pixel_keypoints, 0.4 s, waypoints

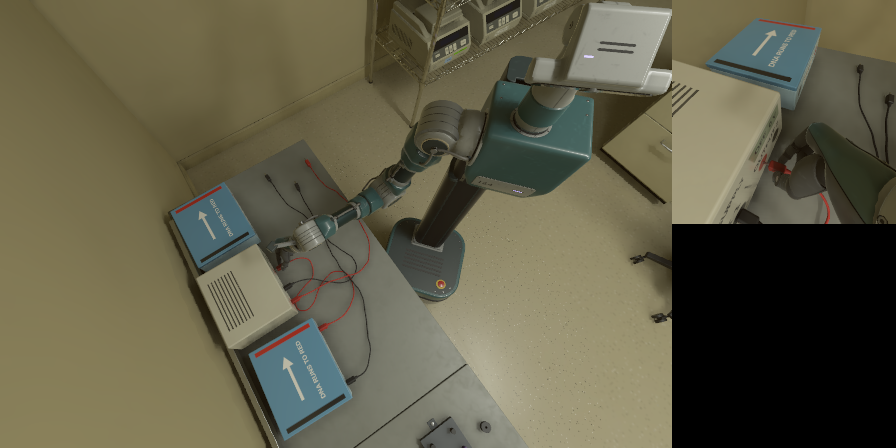R -181 134 1067, -19 81 56, -53 -56 63, 2, tips 15 34 124, 16 59 125, 7 44 65, -10 42 57, -22 41 52. Base. Camera 1077, -5 -38 -92

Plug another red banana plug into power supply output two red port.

R445512522443562502443559498t502516495i502484494m500501499r500501499l501500499 B500500500
